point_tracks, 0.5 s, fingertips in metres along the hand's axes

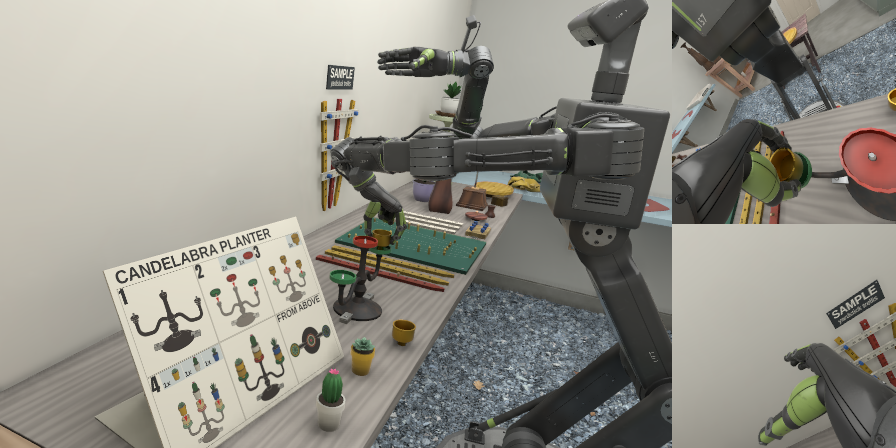R 158 -418 1324, -81 32 -49, -58 -41 70, 96, tips 15 -12 123, 21 106 124, 4 106 125, -13 107 122, -28 104 102. L 115 33 1271, -8 95 29, -100 -8 -3, 40, tips 16 -16 124, 24 -70 125, 6 -71 126, -10 -43 56, -22 -42 50. Base. Camera 545, 9 -95 -29
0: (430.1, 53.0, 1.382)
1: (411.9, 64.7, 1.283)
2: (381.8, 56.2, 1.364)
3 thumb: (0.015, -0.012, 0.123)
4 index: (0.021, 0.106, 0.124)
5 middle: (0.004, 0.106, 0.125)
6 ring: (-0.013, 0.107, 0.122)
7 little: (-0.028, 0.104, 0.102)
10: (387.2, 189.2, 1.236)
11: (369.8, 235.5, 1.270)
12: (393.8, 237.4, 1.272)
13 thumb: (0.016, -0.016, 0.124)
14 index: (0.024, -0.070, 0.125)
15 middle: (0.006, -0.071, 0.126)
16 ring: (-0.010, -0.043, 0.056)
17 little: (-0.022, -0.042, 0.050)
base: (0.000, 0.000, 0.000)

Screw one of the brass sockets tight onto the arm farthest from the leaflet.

0: (430.1, 53.0, 1.383)
1: (411.8, 64.7, 1.283)
2: (381.8, 56.2, 1.365)
10: (387.0, 188.4, 1.237)
11: (367.7, 236.0, 1.261)
12: (395.2, 235.3, 1.284)
13 thumb: (0.016, -0.008, 0.124)
14 index: (0.023, -0.081, 0.125)
15 middle: (0.006, -0.081, 0.125)
16 ring: (-0.011, -0.042, 0.057)
17 little: (-0.021, -0.041, 0.051)
